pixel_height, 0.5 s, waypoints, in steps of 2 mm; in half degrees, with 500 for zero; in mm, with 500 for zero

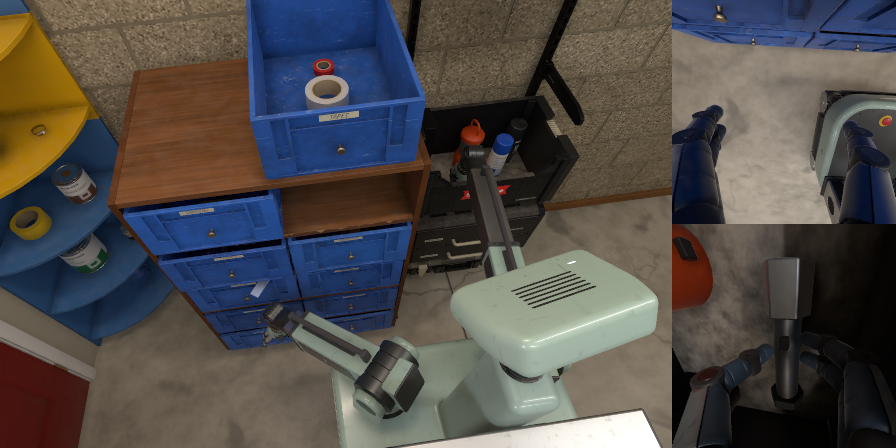R 415 1324 1032, -5 98 19, 16 20 -97, 28, tips 0 -21 142, 12 25 145, -12 25 145. L -233 1470 481, 0 100 0, 99 0 13, 126, tips 0 75 145, 12 -74 147, -12 -74 147. Camera 2017, -3 84 55, 100 4 0

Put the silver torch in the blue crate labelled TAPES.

R453187345499500500499t500501503i500504502m500495502 L285338274
